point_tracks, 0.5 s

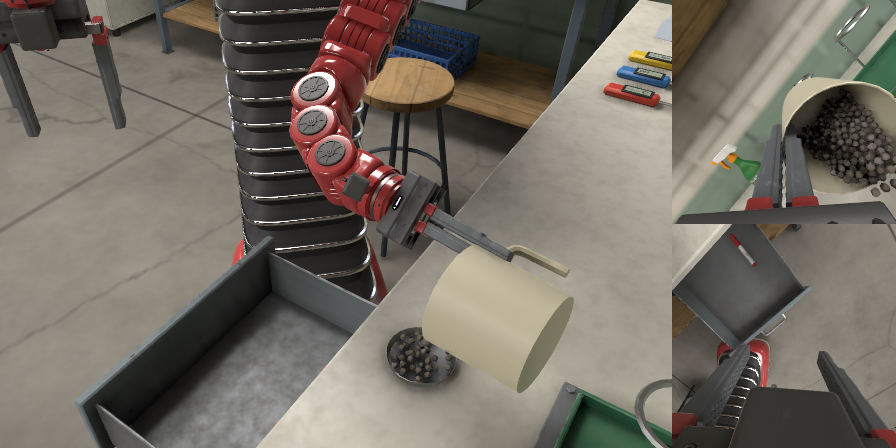R -286 -114 669, 1 76 64, -98 12 -13, 80. L 173 37 655, 73 45 -52, -49 87 7, 3. Camera 840, 0 -77 -64
0: (39.5, 10.8, 0.592)
1: (121.4, 114.7, 0.676)
2: (26.4, 123.5, 0.663)
10: (408.4, 208.6, 0.717)
11: (491.4, 266.6, 0.655)
12: (502.1, 248.3, 0.654)

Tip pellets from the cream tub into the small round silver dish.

0: (39.7, 10.3, 0.592)
1: (121.4, 114.3, 0.676)
2: (26.5, 123.0, 0.663)
10: (424.5, 205.2, 0.697)
11: (505.7, 276.7, 0.651)
12: (517.4, 261.8, 0.648)
